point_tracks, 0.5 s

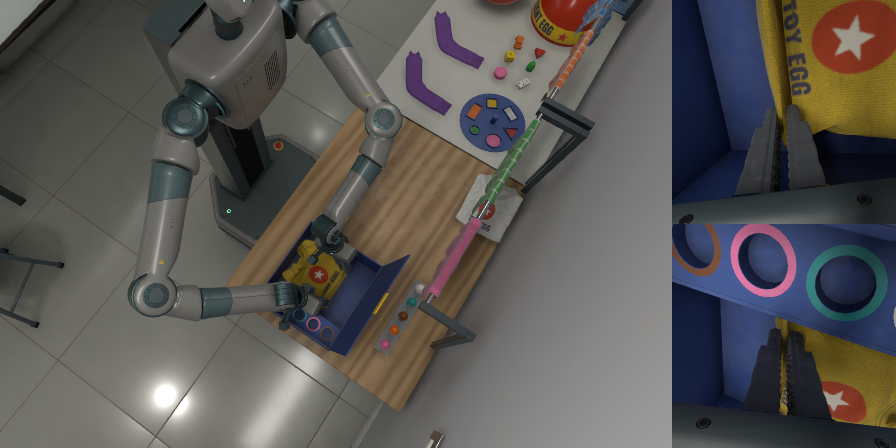R -42 249 1534, 41 20 89, -79 -40 45, 6. L 30 146 1566, 22 51 83, -79 -40 45, 7. Base. Camera 1586, 1 -30 -95
0: (304.8, 298.1, 1.427)
1: (325.4, 302.1, 1.528)
2: (319.0, 298.2, 1.540)
10: (336.3, 250.3, 1.466)
11: (340.8, 265.3, 1.572)
12: (347.5, 269.0, 1.559)
base: (0.000, 0.000, 0.000)

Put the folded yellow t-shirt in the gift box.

0: (315.4, 305.1, 1.431)
1: (335.2, 309.0, 1.532)
2: (329.4, 305.4, 1.543)
10: (346.3, 257.5, 1.471)
11: (350.7, 272.4, 1.576)
12: (357.4, 276.0, 1.564)
